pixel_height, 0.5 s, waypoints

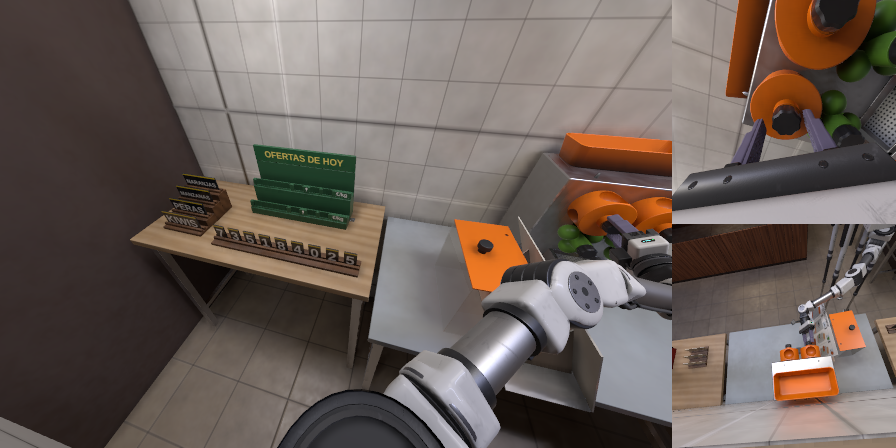R 724 388 434, 26 1 96, 52 84 -16, 53. Base. Camera 714, 0 65 76, 100 0 0

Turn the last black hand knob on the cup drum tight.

R614228324482499437500 B500500500
